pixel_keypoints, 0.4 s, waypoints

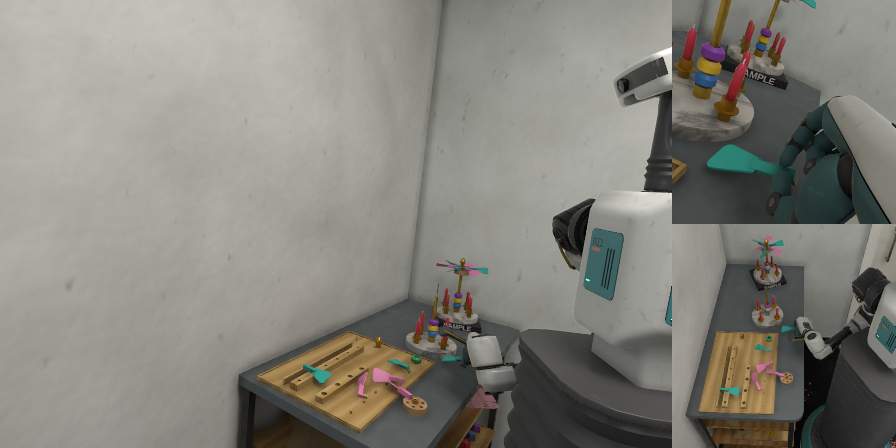R 381 399 1157, -11 77 63, 51 -50 70, 1, tips 17 35 107, 19 55 109, 7 45 62, -10 43 56, -22 42 51. Base. Camera 545, 9 -99 -12

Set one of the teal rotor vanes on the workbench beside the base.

R639680503626716506627712501t501506497i501494496m500500500r501500501l501500501 B500500499
